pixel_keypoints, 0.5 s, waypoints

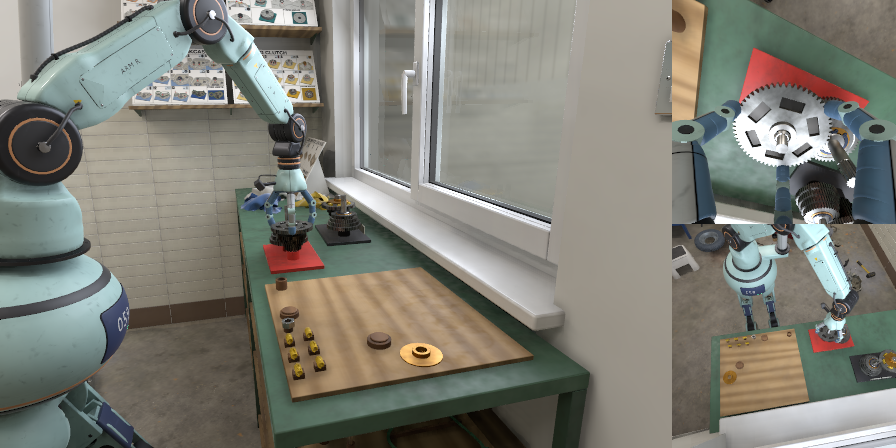R -120 -1 1158, 1 97 26, -13 -25 96, 103, tips 0 -61 147, 51 28 147, -53 29 147. Base. Camera 403, -2 -97 -26

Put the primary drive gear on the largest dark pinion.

R453435501455509508454494495t500538494i459474489m545471487 B500500500
